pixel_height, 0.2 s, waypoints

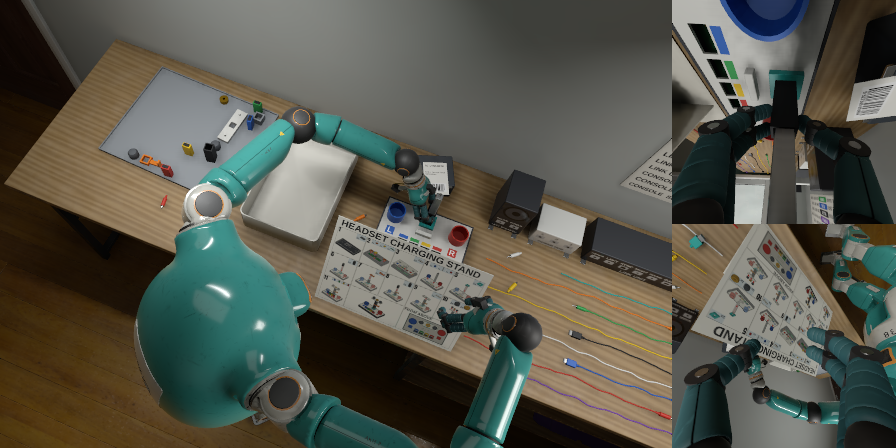R 344 1161 323, -25 87 43, -88 -2 -47, 51, tips 0 -35 146, 12 33 147, -12 33 147. L 358 1386 681, 46 87 -18, 37 0 93, 23, tips 0 21 145, 12 -20 146, -12 -19 146. Base. Camera 1492, 5 91 42, 100 -6 0

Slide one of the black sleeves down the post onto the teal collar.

R457308332500500500501t500500500i500500500m500500500 L430211107500500500510t500506501i500495501m500495501 B500500500
